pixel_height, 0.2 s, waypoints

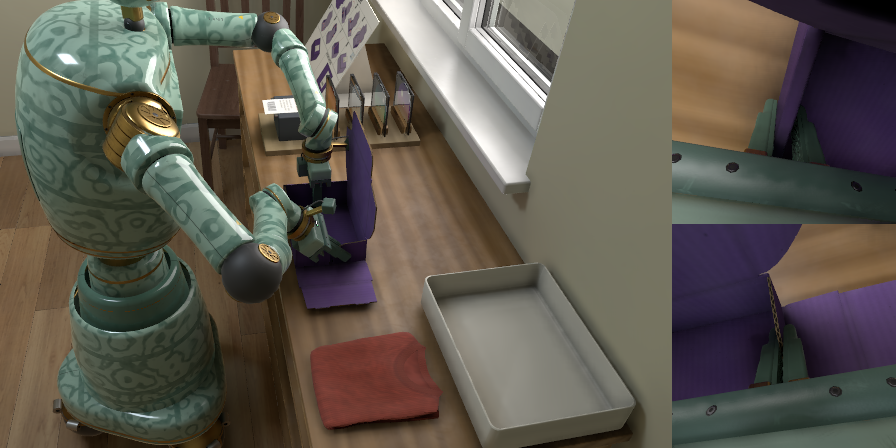R 57 901 979, 72 68 13, 18 0 -98, 2. L -8 906 1178, 0 100 1, 20 1 -98, 16. Base. Camera 931, 3 64 77, 100 -4 0

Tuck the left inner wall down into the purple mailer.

R342257018499501501498 L315194030500500500496 B500500500
